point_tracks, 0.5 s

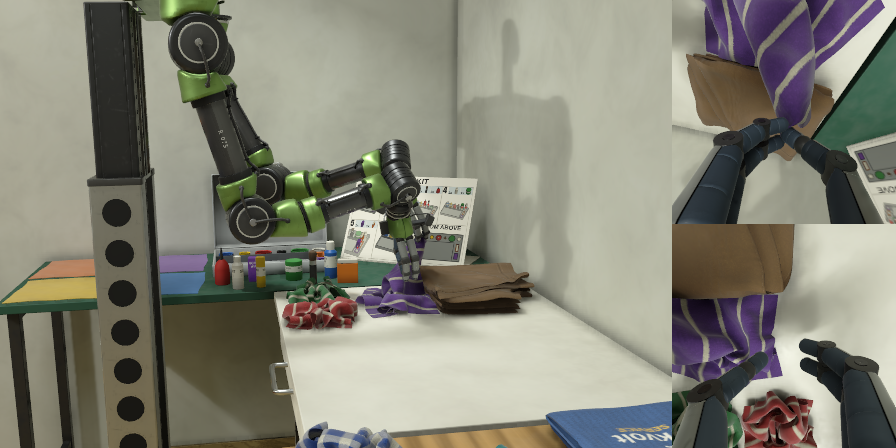R 170 114 1749, 17 97 19, 19 16 -97, 34, tips 0 -26 146, 12 25 147, -12 25 147. L 222 30 1933, 41 89 20, -28 -9 96, 0, tips 0 5 145, 12 -4 144, -12 -6 147. Base. Camera 1326, -2 -99 -17
0: (397.9, 222.2, 1.726)
1: (402.7, 268.1, 1.775)
2: (409.0, 273.0, 1.723)
3: (0.000, -0.026, 0.146)
4: (0.012, 0.025, 0.147)
5: (-0.012, 0.025, 0.147)
10: (401.0, 193.8, 1.909)
11: (417.4, 234.0, 1.943)
12: (420.4, 234.7, 1.923)
13: (0.000, 0.005, 0.145)
14: (0.012, -0.004, 0.144)
15: (-0.012, -0.006, 0.147)
base: (0.000, 0.000, 0.000)

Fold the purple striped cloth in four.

0: (421.1, 233.3, 1.767)
1: (423.6, 278.3, 1.815)
2: (426.4, 283.9, 1.762)
10: (401.5, 200.3, 1.917)
11: (416.1, 240.9, 1.951)
12: (418.5, 242.1, 1.932)
13: (0.000, -0.025, 0.123)
14: (0.012, 0.016, 0.133)
15: (-0.012, 0.021, 0.131)
